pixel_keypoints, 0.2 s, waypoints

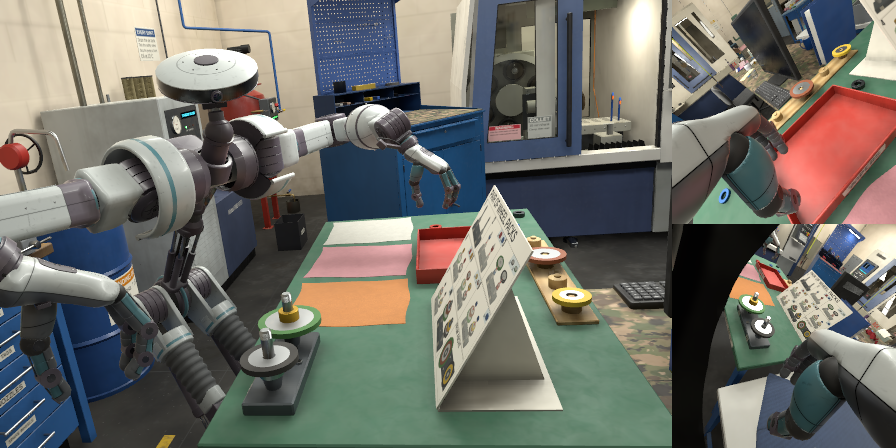R -290 179 656, 11 96 27, 80 -25 55, 58, tips 21 18 154, 30 97 155, 6 97 155. L 283 -65 1583, 11 96 27, -89 -3 45, 58, tips 22 -18 153, 30 -97 155, 5 -97 155. Base. Camera 546, -11 -95 -28

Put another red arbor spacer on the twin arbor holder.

R236582499227738502291702498t500500500i500500500m500500500 L594407524583465525611466522t500500500i500499500m500500500 B500500500
